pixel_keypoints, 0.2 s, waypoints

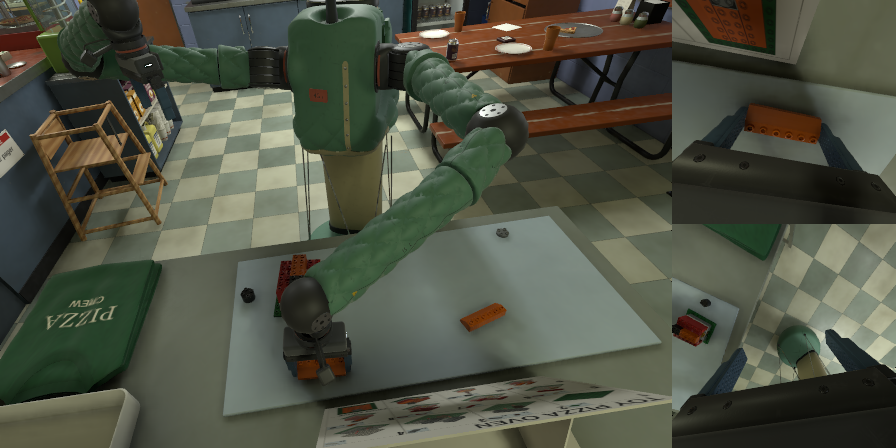R -423 -274 853, 8 74 66, -73 -41 55, 110. L -29 285 719, 8 74 67, -100 10 1, 95. Base. Camera 715, -8 -74 -66

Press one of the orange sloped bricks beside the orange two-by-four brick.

R299246500335336500309317500 L474651481456702488509700479 B500500500
